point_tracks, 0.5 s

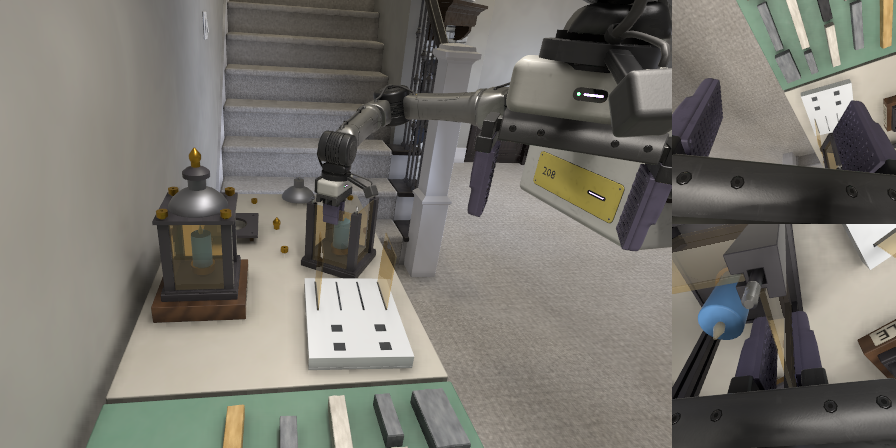R -7 -18 1078, -7 90 43, -43 37 -83, 17. L 162 -11 328, -6 90 43, -90 -23 36, 94. Base. Camera 603, 7 -90 -43
0: (335.4, 169.2, 1.026)
1: (335.3, 212.9, 1.093)
2: (328.9, 218.1, 1.063)
10: (603.4, 34.4, 0.276)
11: (473.6, 192.1, 0.348)
12: (638.3, 226.0, 0.308)
base: (0.000, 0.000, 0.000)

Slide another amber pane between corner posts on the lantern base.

0: (341.7, 144.0, 0.987)
1: (342.8, 190.5, 1.057)
2: (332.8, 196.3, 1.020)
10: (603.4, 34.1, 0.276)
11: (473.6, 191.9, 0.348)
12: (638.3, 225.8, 0.308)
